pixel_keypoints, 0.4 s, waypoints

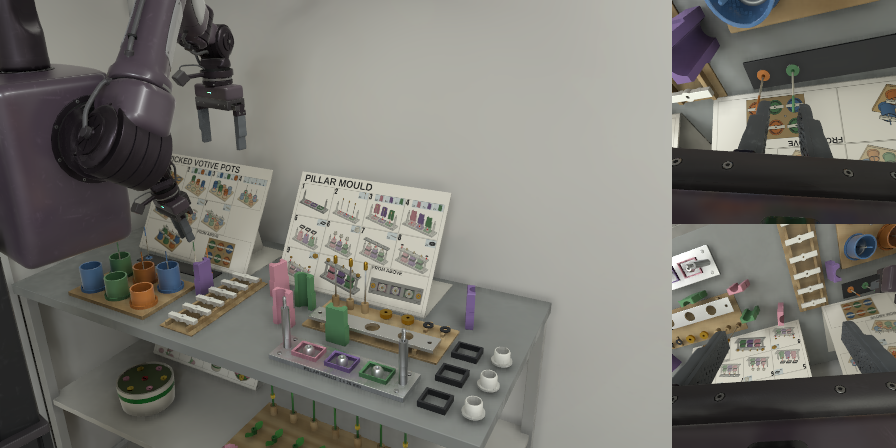R -247 -184 1323, 3 93 36, -75 -22 63, 110. L -398 29 1608, 25 80 54, -68 -25 69, 26. Base. Camera 729, -3 -93 -37

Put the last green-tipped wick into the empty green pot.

R382291500 L338456516352507515360514514 B500500500
